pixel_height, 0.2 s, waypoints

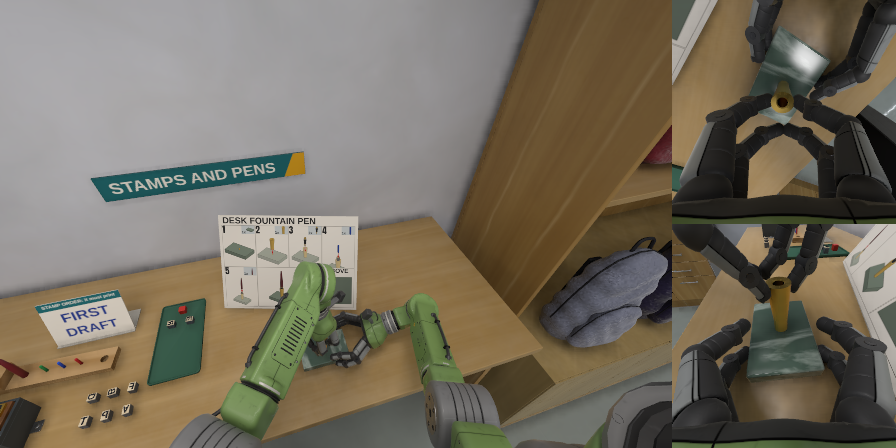R -4 764 375, -91 37 -16, -18 0 98, 73, tips 18 -45 147, 18 44 147, -18 46 146, -18 -48 146. L -46 711 351, 0 100 1, 68 1 -73, 18, tips 18 15 146, 18 -19 147, -18 -6 142, -18 6 142. Base. Camera 795, 0 66 76, 100 0 0

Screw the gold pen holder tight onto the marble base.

R334343027500500500501t500500500i500500500m500459491r500543491 L318341083500499500485t500491497i500519493m500506498r500494498 B500500500
